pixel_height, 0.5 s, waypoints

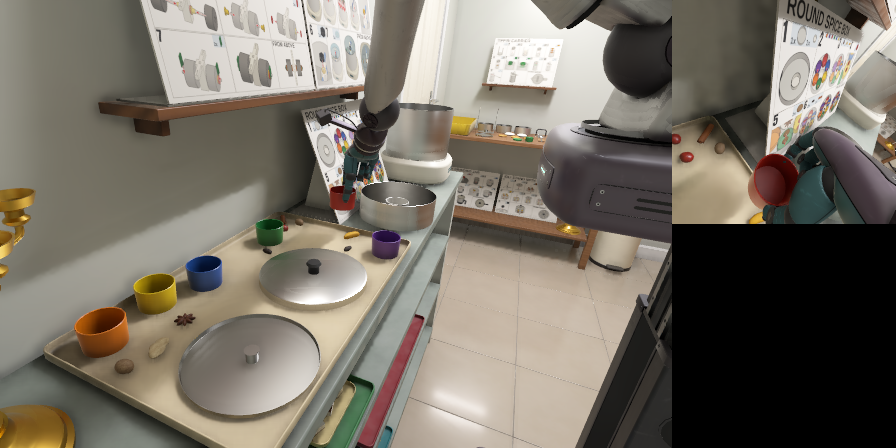R 35 288 858, -17 99 0, -1 0 100, 38, tips 15 10 124, 15 81 125, 6 45 63, -10 42 56, -22 41 51. Base. Camera 400, 2 40 92, 100 -4 0

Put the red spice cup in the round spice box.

R379170121501521500485t501515498i501486498m500500500r500500500l500500500 B500500500
